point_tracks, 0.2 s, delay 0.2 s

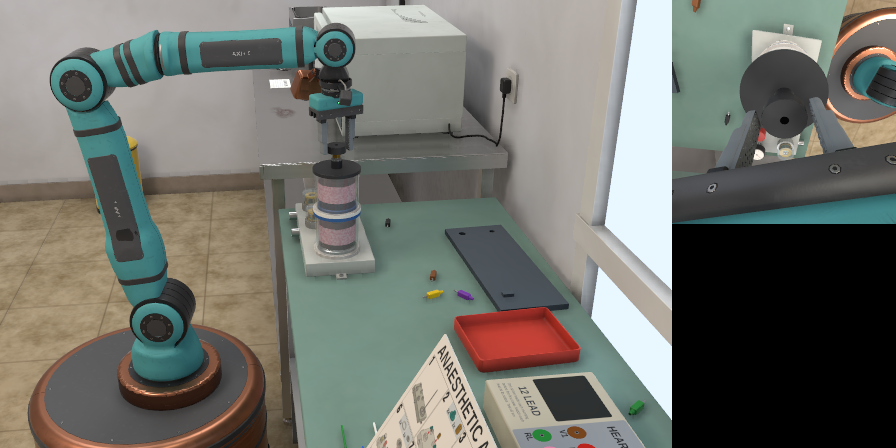R 1 -173 1738, 1 91 41, -89 19 -41, 53. Base. Camera 849, -1 -91 -41
0: (335.1, 92.6, 1.689)
1: (350.0, 143.0, 1.753)
2: (320.8, 148.0, 1.723)
base: (0.000, 0.000, 0.000)

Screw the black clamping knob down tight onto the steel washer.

0: (335.0, 92.6, 1.689)
1: (346.7, 143.5, 1.750)
2: (323.9, 147.3, 1.727)
